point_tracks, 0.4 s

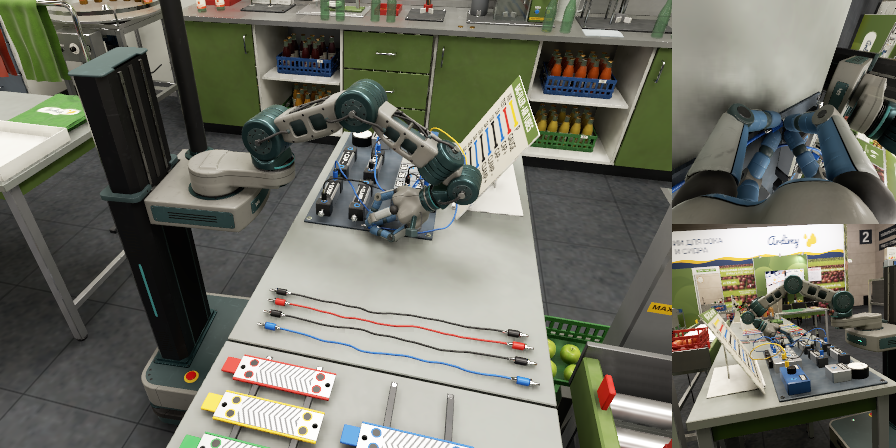R 96 -5 1202, -73 32 60, -28 -95 16, 13, tips 0 -19 156, 13 0 154, 0 13 154, -19 0 156. Base. Camera 1584, -1 -81 -59
0: (411.2, 205.1, 1.130)
1: (374.2, 227.1, 1.199)
2: (370.5, 215.0, 1.205)
3: (0.000, -0.019, 0.156)
4: (0.013, 0.000, 0.154)
5: (0.000, 0.013, 0.154)
6: (-0.019, 0.000, 0.156)
base: (0.000, 0.000, 0.000)

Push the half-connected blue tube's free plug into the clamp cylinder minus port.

0: (410.9, 206.8, 1.133)
1: (374.7, 230.9, 1.201)
2: (369.7, 214.4, 1.209)
3: (0.000, -0.023, 0.158)
4: (0.020, 0.000, 0.157)
5: (0.000, 0.020, 0.157)
6: (-0.021, 0.000, 0.158)
